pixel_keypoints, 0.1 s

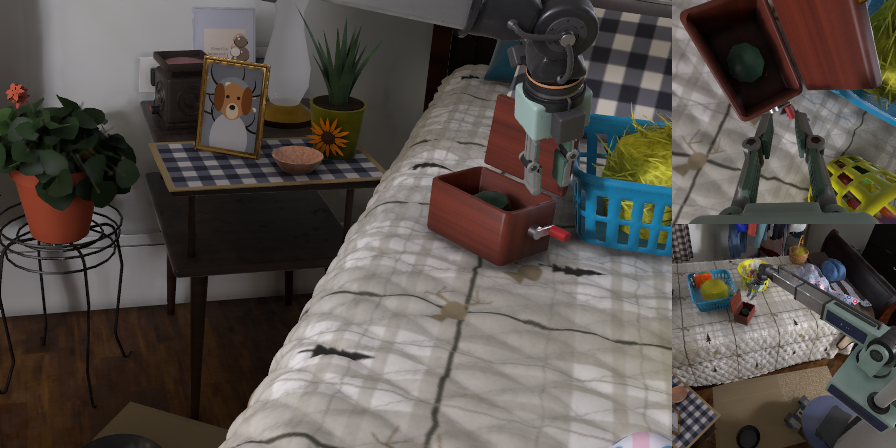R 257 -59 1151, 10 70 71, 95 -29 15, 25. Base. Camera 1208, 8 -91 -41

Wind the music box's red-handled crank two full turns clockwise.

R730332492707455493733436497 B500500500
